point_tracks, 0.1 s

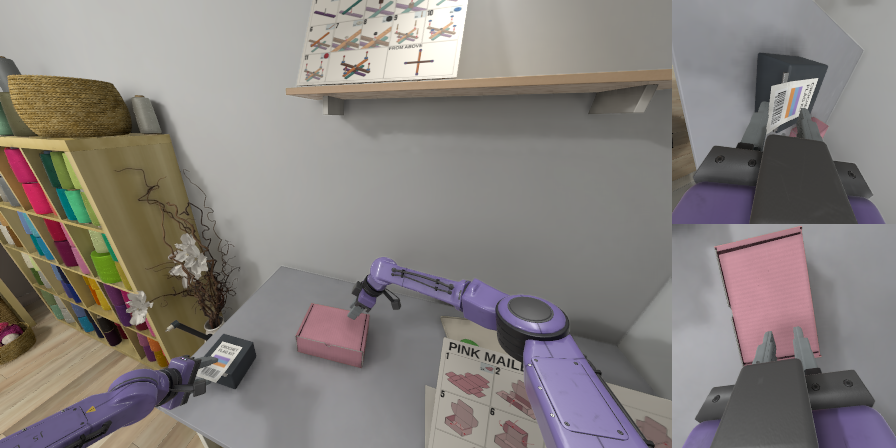R 60 297 765, -40 76 51, 27 -43 86, 28. L -361 413 632, 19 35 92, 19 -93 31, 42. Base. Camera 1539, 0 -91 -43
0: (369.6, 288.4, 0.704)
1: (351.2, 315.4, 0.745)
2: (354.0, 304.7, 0.786)
10: (170.1, 382.5, 0.522)
11: (211.1, 357.3, 0.641)
12: (202.9, 382.3, 0.622)
base: (0.000, 0.000, 0.000)

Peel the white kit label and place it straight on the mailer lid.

0: (369.6, 288.4, 0.705)
1: (351.2, 315.4, 0.745)
2: (354.0, 304.7, 0.786)
10: (169.5, 381.9, 0.521)
11: (210.6, 356.8, 0.641)
12: (202.4, 381.8, 0.621)
